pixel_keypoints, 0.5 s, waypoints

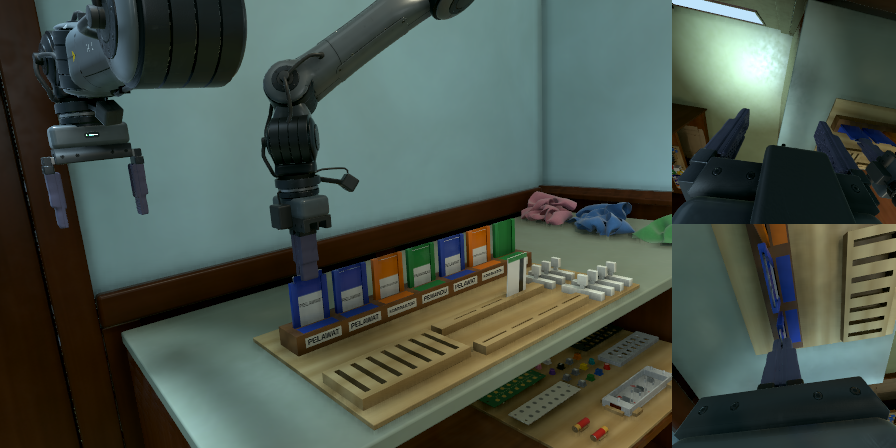R -46 75 771, 9 98 20, 57 11 -82, 1. L -331 -17 687, 9 98 20, 82 -19 54, 94. Base. Camera 349, -9 -98 -20

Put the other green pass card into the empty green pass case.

R463459500465565508476572492 B500500500
